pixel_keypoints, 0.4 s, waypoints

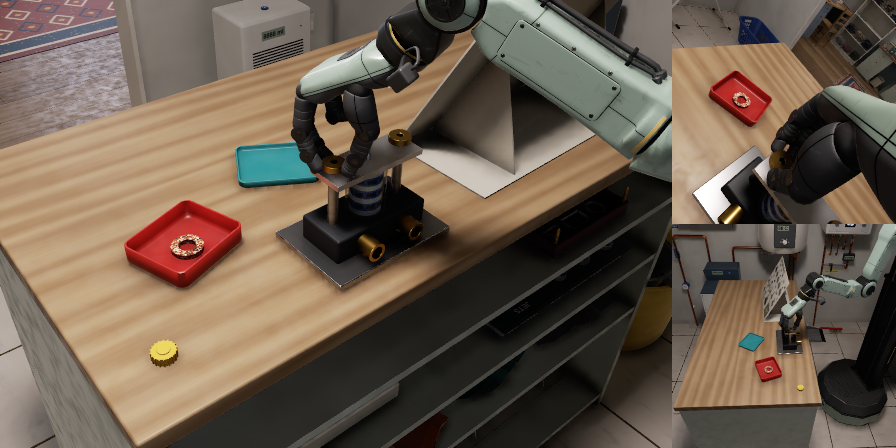R -1 -78 875, -2 79 62, -87 -32 37, 19, tips 20 37 148, 31 75 150, 7 75 149, -13 51 68. Camera 628, 2 -78 -62

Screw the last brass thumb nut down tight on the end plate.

R501268500503410499493395501t502521494i498490497m500490496r500501500
